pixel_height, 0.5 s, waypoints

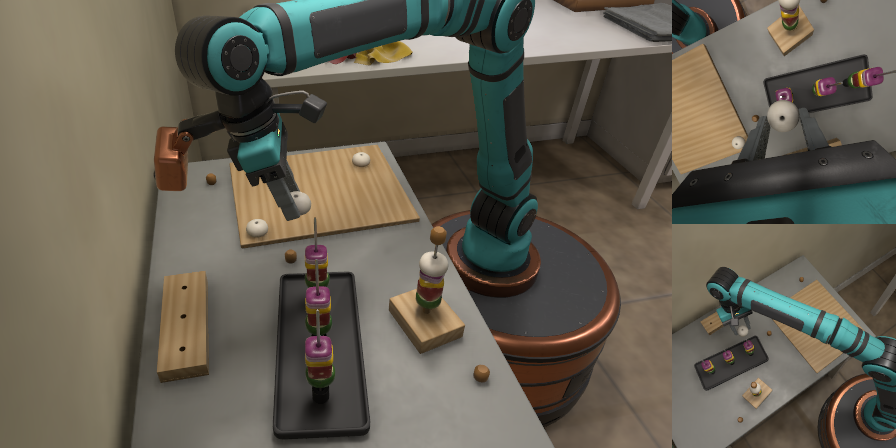R -66 439 602, 31 95 2, 5 0 -100, 42. Camera 660, 0 63 78, 100 0 0

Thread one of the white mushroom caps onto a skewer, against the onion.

R306204212500500500495
